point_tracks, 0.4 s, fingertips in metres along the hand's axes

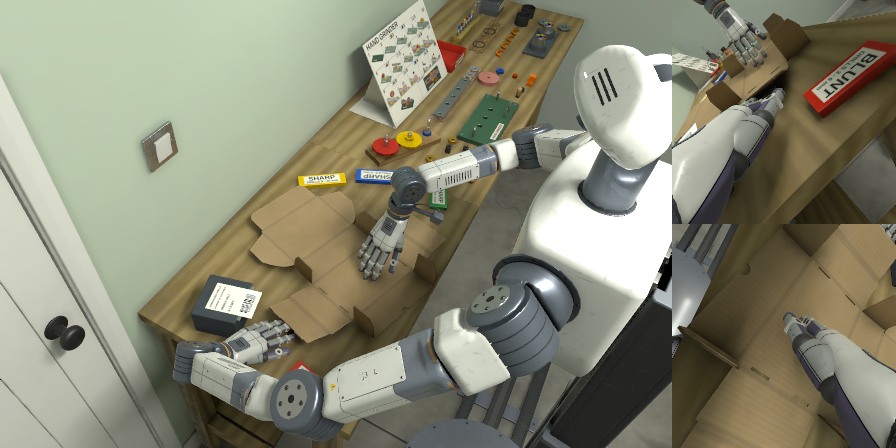R 160 75 1451, 23 43 87, -66 73 -18, 30, tips 55 104 74, 27 144 96, 5 154 102, -17 145 98, -40 123 85. L -173 325 1260, 13 57 81, -71 63 -33, 28, tips 55 -104 74, 26 -139 102, 4 -156 99, -18 -145 97, -39 -120 89. Base. Camera 1136, 2 -68 -73
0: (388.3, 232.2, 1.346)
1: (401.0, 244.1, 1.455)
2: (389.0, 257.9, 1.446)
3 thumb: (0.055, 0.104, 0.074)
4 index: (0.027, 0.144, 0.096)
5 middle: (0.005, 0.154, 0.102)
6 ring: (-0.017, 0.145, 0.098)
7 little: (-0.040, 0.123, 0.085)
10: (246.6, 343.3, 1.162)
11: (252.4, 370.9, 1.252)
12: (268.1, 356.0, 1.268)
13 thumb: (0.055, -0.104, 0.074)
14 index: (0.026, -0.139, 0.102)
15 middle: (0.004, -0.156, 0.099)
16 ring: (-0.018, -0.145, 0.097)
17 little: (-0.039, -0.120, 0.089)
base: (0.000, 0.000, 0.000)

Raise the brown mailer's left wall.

0: (385.7, 239.0, 1.360)
1: (400.8, 248.7, 1.466)
2: (392.8, 258.7, 1.464)
5 middle: (-0.002, 0.135, 0.118)
6 ring: (-0.018, 0.145, 0.097)
7 little: (-0.040, 0.122, 0.085)
10: (256.2, 320.8, 1.145)
11: (263.6, 348.6, 1.238)
12: (279.6, 332.8, 1.251)
14 index: (0.027, -0.144, 0.097)
15 middle: (0.005, -0.156, 0.098)
17 little: (-0.040, -0.122, 0.085)
